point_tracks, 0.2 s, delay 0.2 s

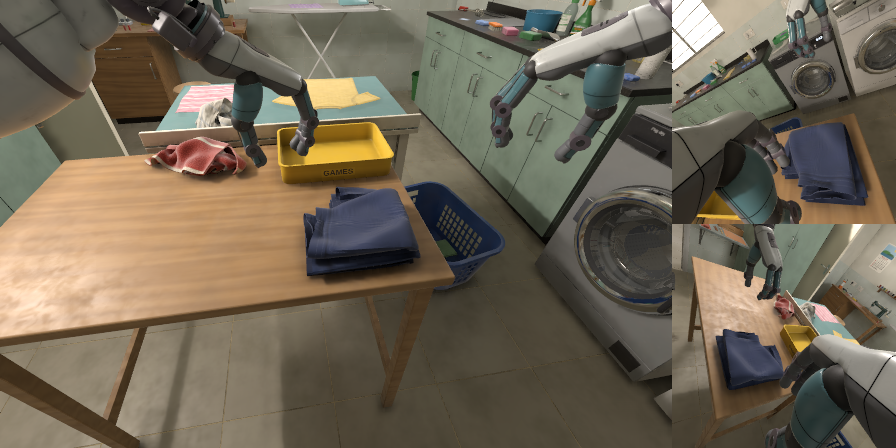R 291 -121 445, -1 75 66, -80 -40 44, 60, tips 21 18 153, 30 98 155, 6 99 155. L -89 -120 486, 1 74 67, -84 38 -40, 50, tips 21 -23 153, 30 -93 154, 6 -93 154. Base. Head -10 42. Camera 466, 0 -74 -67
0: (577.6, 47.1, 0.366)
1: (564.9, 148.0, 0.427)
2: (504.9, 132.8, 0.463)
3: (0.021, 0.018, 0.153)
4: (0.030, 0.098, 0.155)
5: (0.006, 0.099, 0.155)
10: (267.3, 66.5, 0.405)
11: (258.7, 154.2, 0.472)
12: (298.6, 142.1, 0.500)
13: (0.021, -0.023, 0.153)
14: (0.030, -0.093, 0.154)
15: (0.006, -0.093, 0.154)
base: (0.000, 0.000, 0.000)
head: (-0.173, 0.731)

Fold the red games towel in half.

0: (539.5, 40.3, 0.385)
1: (532.6, 137.9, 0.446)
2: (477.5, 123.6, 0.482)
3: (0.022, 0.018, 0.153)
4: (0.029, 0.098, 0.155)
10: (208.3, 57.6, 0.385)
11: (208.2, 152.8, 0.447)
12: (252.0, 136.6, 0.484)
13: (0.021, -0.020, 0.153)
14: (0.030, -0.096, 0.154)
15: (0.006, -0.096, 0.155)
head: (-0.174, 0.731)
